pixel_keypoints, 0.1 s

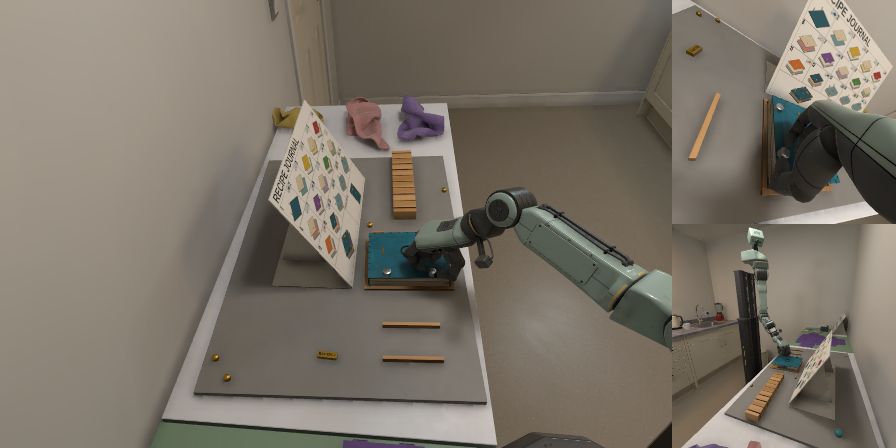R 216 110 1004, 6 72 69, -86 -31 40, 12, tips 22 35 128, 23 78 131, 8 52 89, -13 49 79. Base. Camera 817, -8 -74 -67

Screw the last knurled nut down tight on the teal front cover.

R598515502601574502585570499t500500500i500500500m500500500r500500500
